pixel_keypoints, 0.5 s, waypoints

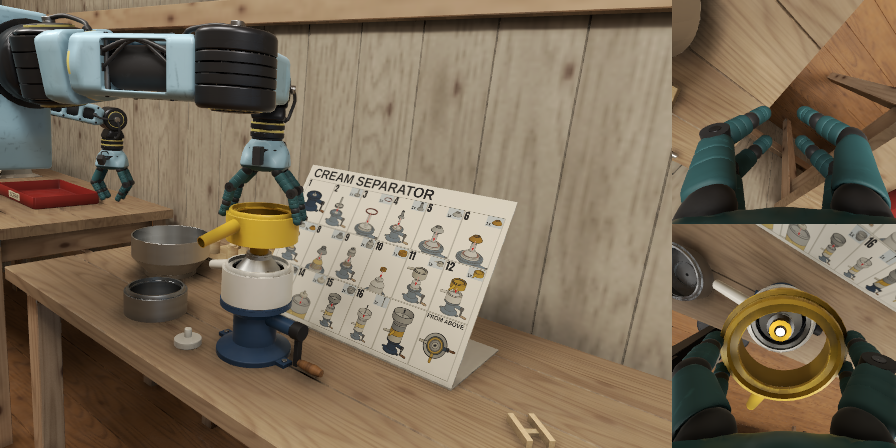R -132 -20 925, -8 97 22, 98 12 -18, 112, tips 19 -68 129, 19 69 129, -19 69 129, -19 -70 128. L -655 -85 1492, -9 97 22, -100 -8 -5, 26, tips 19 21 131, 19 -21 131, -19 -21 131, -19 21 131. Base. Camera 473, 9 -97 -22

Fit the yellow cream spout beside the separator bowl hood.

R427414514393504514456518512t499525506i500463506m500460506r500538506 L277395499272455500285455499t500500500i500501500r500500500 B500500500
